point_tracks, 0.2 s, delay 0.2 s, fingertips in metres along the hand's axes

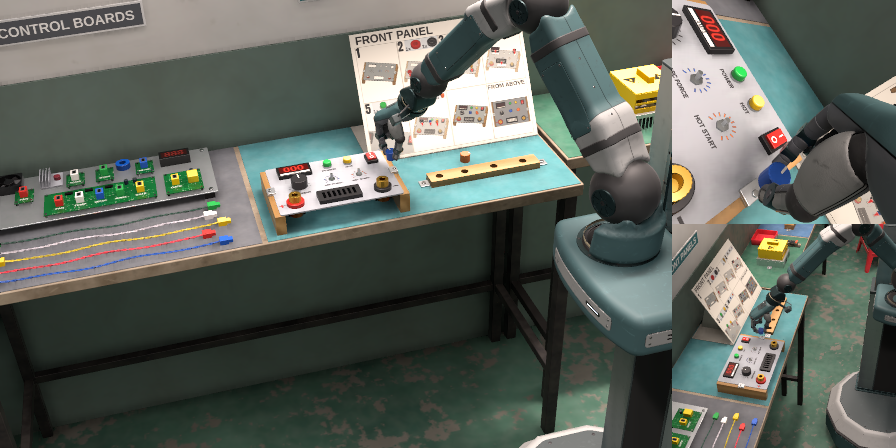R 120 -158 2045, 7 83 56, -60 -41 69, 7, tips 14 32 124, 16 63 125, 7 45 63. Base. Camera 1117, -6 -83 -56
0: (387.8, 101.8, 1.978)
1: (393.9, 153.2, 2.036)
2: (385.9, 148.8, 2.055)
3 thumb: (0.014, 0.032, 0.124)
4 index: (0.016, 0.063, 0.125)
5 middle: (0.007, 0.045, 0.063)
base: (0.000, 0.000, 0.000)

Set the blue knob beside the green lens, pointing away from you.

0: (380.8, 101.5, 1.976)
1: (386.1, 152.4, 2.036)
2: (380.2, 149.1, 2.050)
3 thumb: (0.018, 0.052, 0.117)
4 index: (0.019, 0.042, 0.118)
